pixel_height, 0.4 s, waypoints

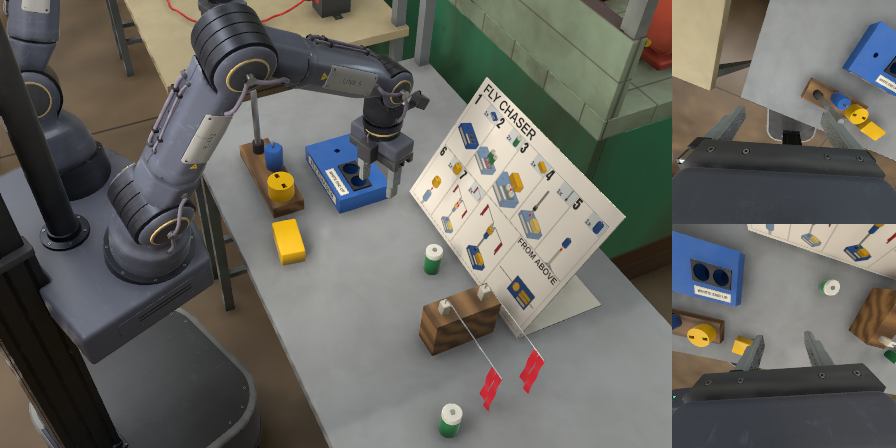R 84 911 954, -1 100 0, 70 0 -72, 58. L -226 866 1319, 0 100 0, 69 0 -72, 110. Base. Camera 1109, 1 73 68, 100 -1 0

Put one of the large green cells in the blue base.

R436237095500500499500 L227046243 B500500500
